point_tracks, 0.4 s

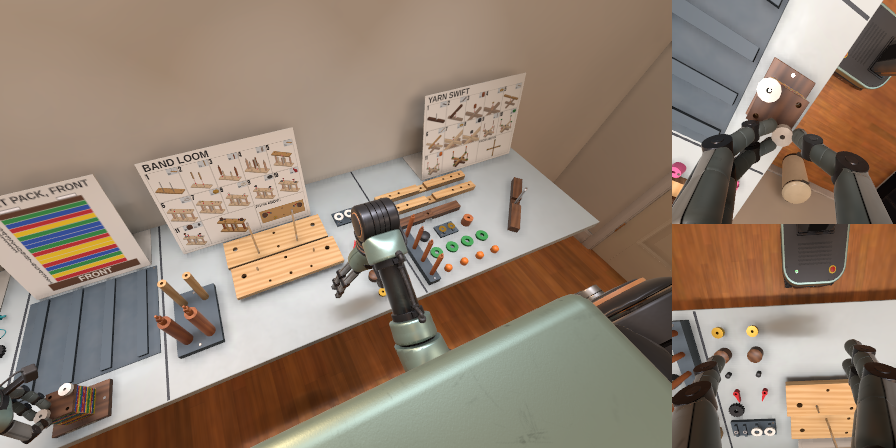R 70 134 715, 0 60 80, -92 30 -23, 126, tips 0 -75 146, 12 74 147, -12 74 147. L -582 378 573, 0 61 80, 77 51 -39, 15, tips 0 17 146, 12 -16 147, -12 -15 147. Base. Camera 787, 0 -60 -80
0: (368.0, 251.9, 0.620)
1: (389.8, 267.4, 0.732)
2: (336.0, 288.2, 0.699)
3: (0.000, -0.075, 0.146)
4: (0.012, 0.074, 0.147)
5: (-0.012, 0.074, 0.147)
10: (-21.1, 409.7, 0.478)
11: (41.6, 422.5, 0.566)
12: (35.0, 408.9, 0.580)
13: (0.000, 0.017, 0.146)
14: (0.012, -0.016, 0.147)
15: (-0.012, -0.015, 0.147)
base: (0.000, 0.000, 0.000)

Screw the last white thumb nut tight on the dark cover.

0: (368.1, 251.9, 0.620)
1: (389.9, 267.5, 0.732)
2: (336.1, 288.2, 0.698)
10: (-21.7, 409.6, 0.478)
11: (34.0, 421.8, 0.567)
12: (40.9, 409.5, 0.579)
13: (0.000, 0.013, 0.145)
14: (0.012, -0.014, 0.146)
15: (-0.012, -0.013, 0.146)
